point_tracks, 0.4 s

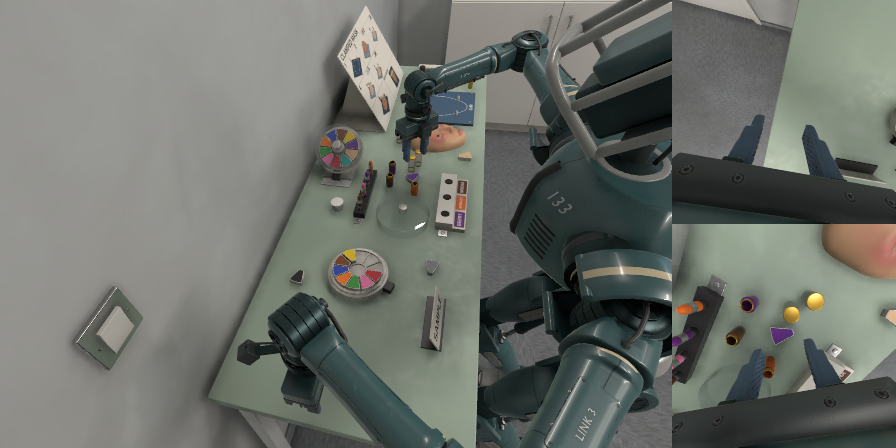R 227 -203 1157, 9 68 73, 87 -41 28, 48. L -27 265 647, 9 68 73, 26 -72 64, 47. Base. Camera 1620, -9 -68 -73
0: (416.4, 115.9, 1.069)
1: (404.3, 156.7, 1.147)
2: (423.5, 148.1, 1.166)
10: (307.7, 354.8, 0.560)
11: (323.9, 367.8, 0.669)
12: (311.8, 409.1, 0.626)
base: (0.000, 0.000, 0.000)

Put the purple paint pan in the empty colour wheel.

0: (414.8, 129.9, 1.100)
1: (403.1, 168.7, 1.178)
2: (421.8, 160.1, 1.198)
10: (307.8, 354.8, 0.560)
11: (324.0, 367.9, 0.669)
12: (311.9, 409.2, 0.626)
